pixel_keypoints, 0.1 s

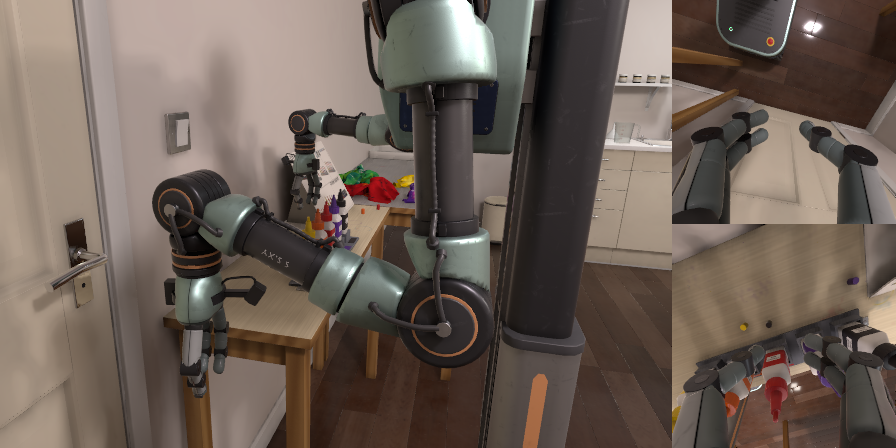R -90 -66 1453, 0 95 32, 50 -28 82, 43, tips 0 -31 145, 12 30 146, -12 30 147. L -174 198 648, -2 96 28, -3 28 -96, 34, tips 0 26 145, 12 -25 146, -12 -25 146. Base. Camera 513, 2 -96 -28

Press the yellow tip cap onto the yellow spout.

R460430484455495483468484489t500499500i500500500m500500500 L363597500362741497375703503t500501500i500500500m500500500 B500500500
